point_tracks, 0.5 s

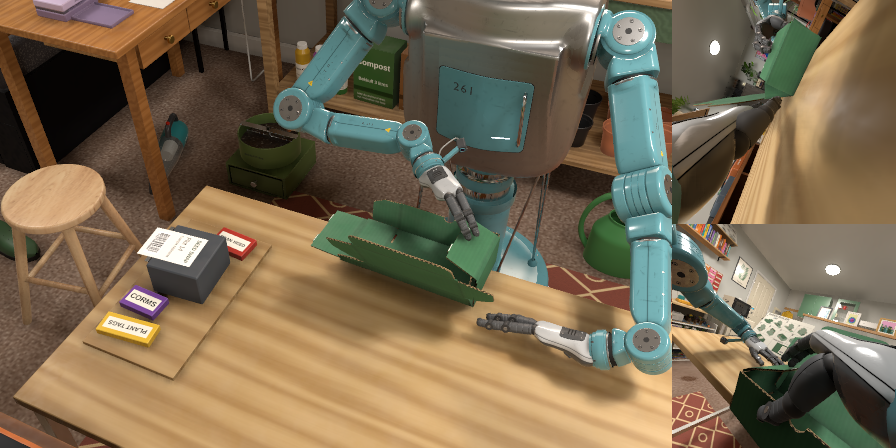R 260 8 1342, 45 89 9, -6 13 -99, 75, tips 15 2 125, 21 92 125, 4 92 125. L 330 252 1222, -53 66 53, 72 68 -13, 28, tips 55 -104 74, 27 -143 97, 4 -151 105. Base. Camera 1728, -2 -73 -68
0: (440.8, 172.2, 1.331)
1: (464.5, 223.7, 1.389)
2: (471.0, 230.3, 1.295)
3: (0.015, 0.002, 0.125)
4: (0.021, 0.092, 0.125)
5: (0.004, 0.092, 0.125)
10: (567.2, 325.0, 1.158)
11: (529.7, 373.8, 1.219)
12: (509.3, 354.6, 1.225)
13: (0.055, -0.104, 0.074)
14: (0.027, -0.143, 0.097)
15: (0.004, -0.151, 0.105)
base: (0.000, 0.000, 0.000)

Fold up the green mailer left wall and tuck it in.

0: (440.7, 172.4, 1.331)
1: (464.5, 223.8, 1.388)
2: (470.8, 230.5, 1.296)
5: (0.004, 0.090, 0.124)
10: (530.0, 314.2, 1.180)
11: (495.1, 363.0, 1.240)
12: (475.3, 344.3, 1.247)
15: (0.004, -0.153, 0.102)
